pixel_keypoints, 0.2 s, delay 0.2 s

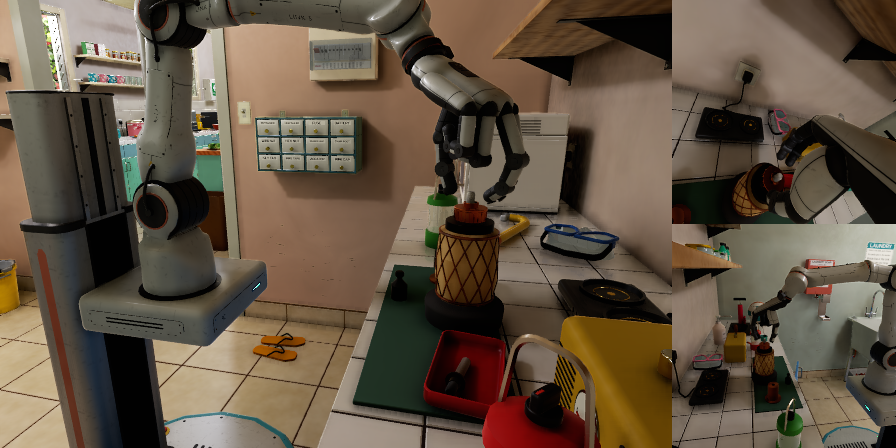R 206 -58 637, 3 96 27, 67 18 -72, 53, tips 21 29 176, 33 103 178, 9 103 178, -14 57 92, -30 55 84. Base. Camera 342, -1 -96 -27

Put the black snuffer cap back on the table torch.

R613279530598397528618403529t501512499i500492499m500492499r500500500l500500500 B500500500
